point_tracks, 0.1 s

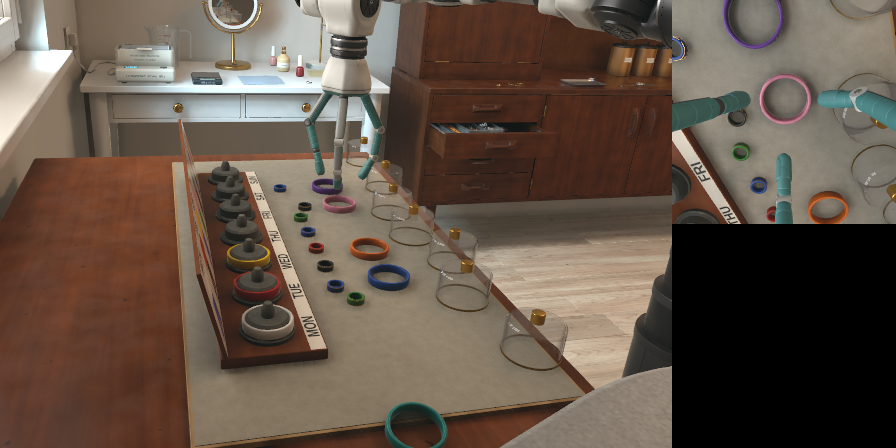R 7 -86 1122, -6 92 39, 81 28 -52, 70, tips 0 -41 199, 36 21 199, -36 21 199. Base. Camera 438, 6 -92 -40
0: (343.8, 105.8, 1.075)
1: (318.8, 167.8, 1.146)
2: (360.7, 180.1, 1.099)
3: (0.000, -0.041, 0.199)
4: (0.036, 0.021, 0.199)
5: (-0.036, 0.021, 0.199)
base: (0.000, 0.000, 0.000)

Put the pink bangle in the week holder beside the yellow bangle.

0: (344.7, 109.4, 1.081)
1: (319.9, 170.7, 1.152)
2: (361.7, 183.1, 1.105)
3: (0.000, -0.042, 0.199)
4: (0.036, 0.021, 0.200)
5: (-0.036, 0.022, 0.199)
